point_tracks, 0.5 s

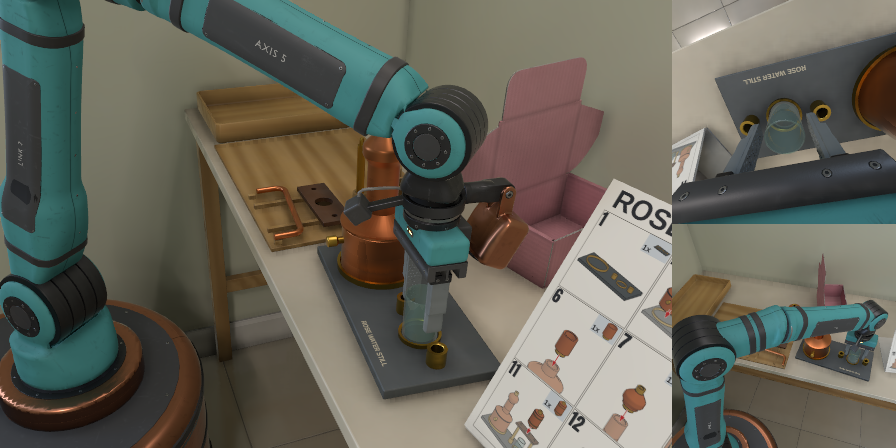R 105 98 777, -2 87 49, -26 -48 84, 58. Camera 531, 2 -87 -49
0: (430.3, 217.8, 0.718)
1: (433.4, 323.6, 0.745)
2: (409.6, 285.8, 0.810)

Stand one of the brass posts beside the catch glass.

0: (436.5, 124.3, 0.673)
1: (439.9, 240.5, 0.699)
2: (414.0, 207.6, 0.765)
